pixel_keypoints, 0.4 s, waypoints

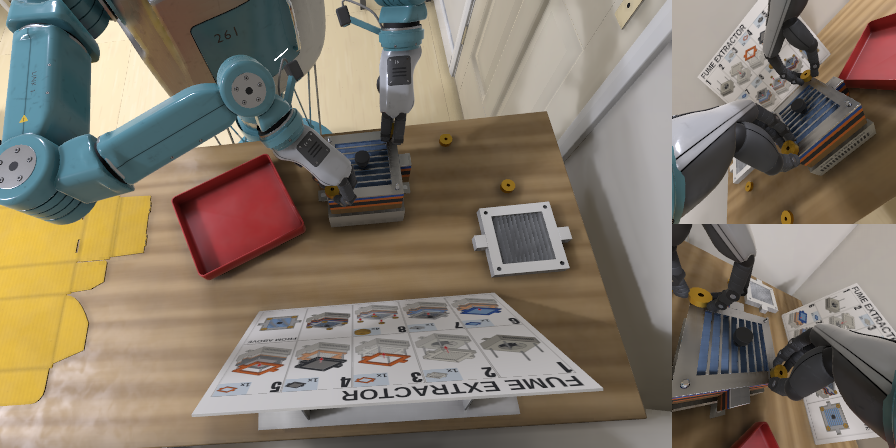R -5 -59 645, 8 37 93, 80 53 -28, 17, tips 15 30 124, 24 61 125, 6 63 125. L 95 -168 678, 8 37 93, -3 -93 37, 18, tips 15 -29 125, 24 -62 126, 7 -62 126. Base. Camera 705, -9 -37 -92

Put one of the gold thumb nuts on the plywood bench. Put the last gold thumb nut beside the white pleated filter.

R488385497490442493502449502t502516495i498490497m500491496 L557281498551347494555362503t502486496i499507498m499508497 B500500500
